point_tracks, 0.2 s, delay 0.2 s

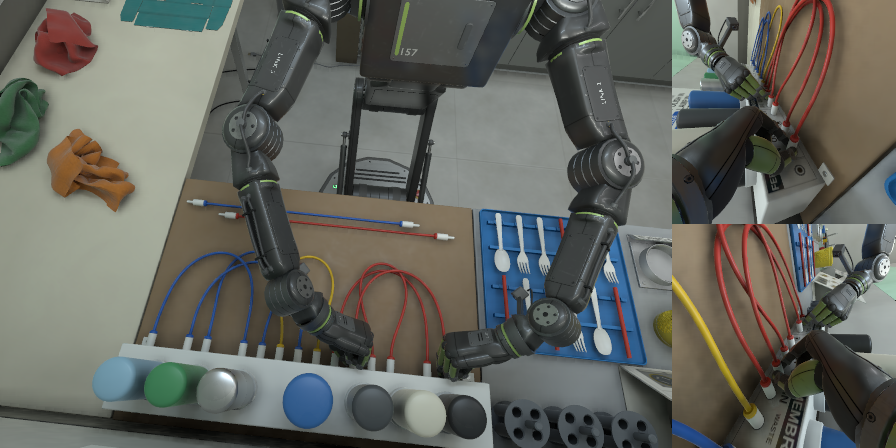R 30 272 722, 2 88 48, 100 -6 7, 0, tips 21 40 122, 16 62 127, 7 44 66, -9 40 59, -21 38 54. L 220 294 715, -20 86 48, 96 27 -8, 0, tips 23 -38 123, 18 -59 126, 6 -46 63, -10 -43 56, -21 -38 54. Base. Camera 810, 3 -40 -92
0: (350.1, 314.7, 0.664)
1: (345.2, 361.4, 0.721)
2: (355.3, 360.4, 0.722)
3: (0.021, 0.040, 0.122)
4: (0.016, 0.062, 0.127)
5: (0.007, 0.044, 0.066)
6: (-0.009, 0.040, 0.059)
7: (-0.021, 0.038, 0.054)
10: (470.9, 329.3, 0.658)
11: (452.9, 374.9, 0.714)
12: (442.8, 371.9, 0.716)
13: (0.023, -0.038, 0.123)
14: (0.018, -0.059, 0.126)
15: (0.006, -0.046, 0.063)
16: (-0.010, -0.043, 0.056)
17: (-0.021, -0.038, 0.054)
base: (0.000, 0.000, 0.000)

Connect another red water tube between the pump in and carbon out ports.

0: (350.3, 313.0, 0.660)
1: (343.6, 360.0, 0.717)
2: (357.3, 358.8, 0.719)
3: (0.019, 0.032, 0.123)
4: (0.014, 0.068, 0.126)
5: (0.007, 0.044, 0.067)
6: (-0.010, 0.040, 0.060)
7: (-0.020, 0.038, 0.055)
10: (472.0, 327.5, 0.654)
11: (455.3, 373.8, 0.711)
12: (441.9, 369.7, 0.713)
13: (0.022, -0.033, 0.123)
14: (0.016, -0.063, 0.126)
16: (-0.010, -0.043, 0.055)
17: (-0.020, -0.038, 0.054)
base: (0.001, 0.000, 0.000)
